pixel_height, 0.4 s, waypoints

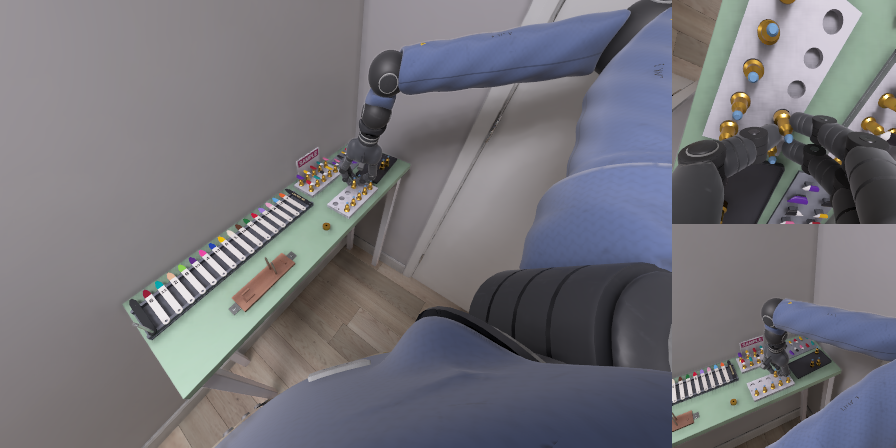R 68 522 647, -14 97 19, -95 -18 25, 3, tips 0 -14 176, 15 15 178, -15 9 177. Base. Camera 571, 0 77 64, 100 0 0

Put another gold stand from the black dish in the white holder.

R354180043500500500497t500503499i500495498m500500500 B500500500
